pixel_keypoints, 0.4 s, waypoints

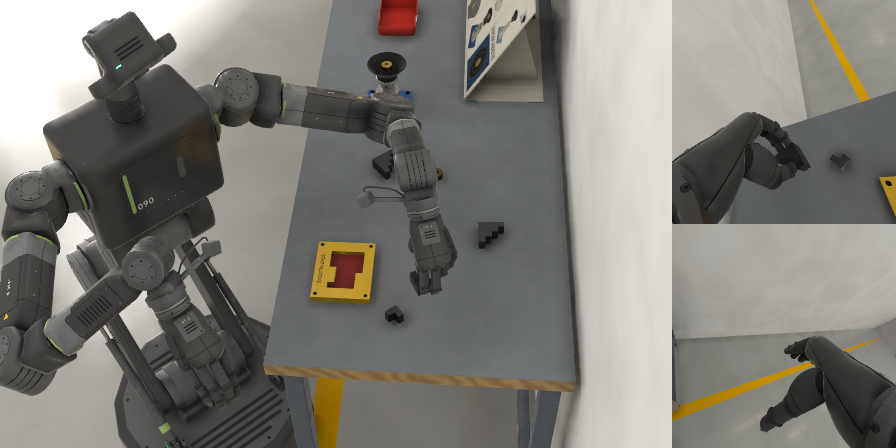R -202 241 1566, 7 67 74, 62 56 -56, 96, tips 15 -12 123, 21 106 124, 4 106 125, -13 107 122, -28 104 102. L 169 106 1804, 7 64 77, -24 -74 63, 22, tips 16 -28 124, 24 -65 125, 6 -64 125, -10 -43 56, -22 -41 51. Base. Camera 1552, -7 -67 -74

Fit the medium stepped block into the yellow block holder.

R365653500359683500397750500 L521479553525525549524541555t502478493i499511497m500512495r500500500l500500500 B500500500
